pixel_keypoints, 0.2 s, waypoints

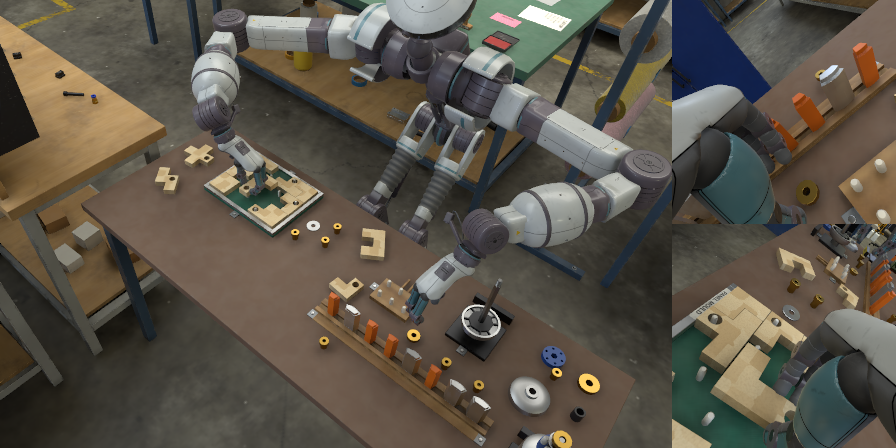R -265 -125 1699, -8 67 74, 82 47 -34, 28, tips 22 31 153, 30 79 154, 6 78 155. L 224 205 1365, -6 67 74, 76 -44 47, 49, tips 21 -23 153, 30 -92 155, 5 -92 155. Base. Camera 1243, 6 -68 -73

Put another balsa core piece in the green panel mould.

R413398503411438502418445505t502523494i500487496m500491496 L597577500598609501578632499t500500500i500500500m500500500 B500500500
